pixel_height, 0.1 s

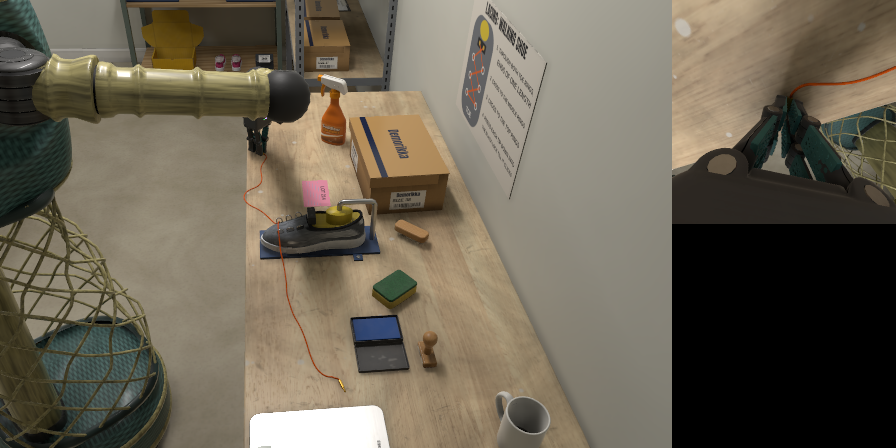R -213 1013 1617, -7 100 4, -54 0 -84, 6. Base. Camera 1032, 2 63 77, 100 -4 0

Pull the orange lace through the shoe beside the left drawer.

R257144023500512500494 B500500500
